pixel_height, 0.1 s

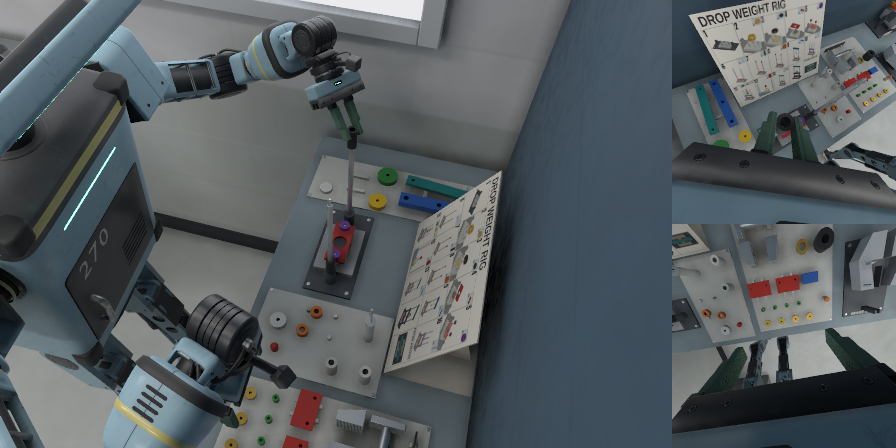R -143 870 307, 0 100 0, -22 0 -98, 110. L 38 848 847, 38 74 -55, -82 0 -57, 21. Base. Camera 1182, 0 81 58, 100 -1 0

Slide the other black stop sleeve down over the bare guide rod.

R243383312 L351133330500500500491 B500500500
